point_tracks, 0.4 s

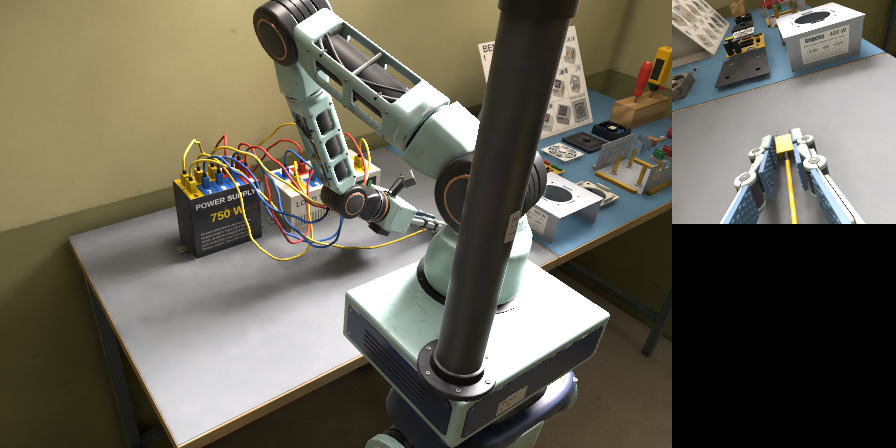R 209 -4 1276, 69 17 70, 56 48 -67, 20. Base. Camera 717, 4 -83 -55
0: (396.3, 211.4, 1.192)
1: (424.1, 217.1, 1.290)
2: (436.3, 225.6, 1.263)
base: (0.000, 0.000, 0.000)

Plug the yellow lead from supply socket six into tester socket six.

0: (395.5, 188.3, 1.177)
1: (422.1, 205.0, 1.272)
2: (428.3, 209.2, 1.258)
